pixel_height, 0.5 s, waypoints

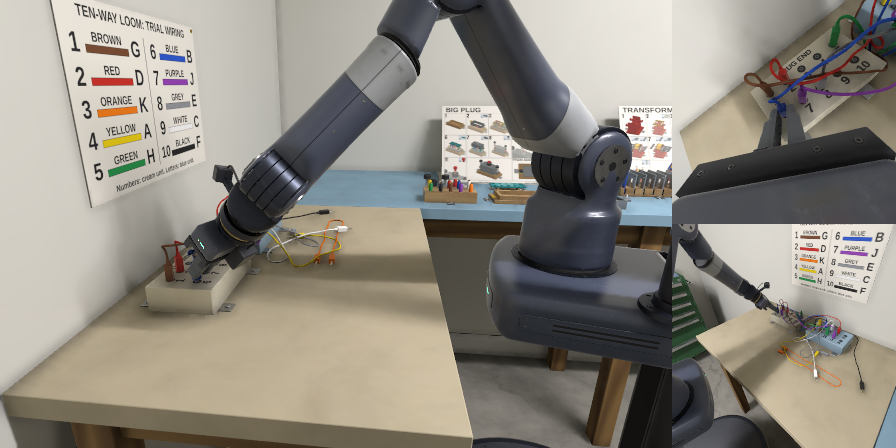R -217 278 611, -61 70 37, 52 1 85, 11. Base. Camera 349, 0 32 95, 100 1 0

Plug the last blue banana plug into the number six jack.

R201272063499500498489 B500500500
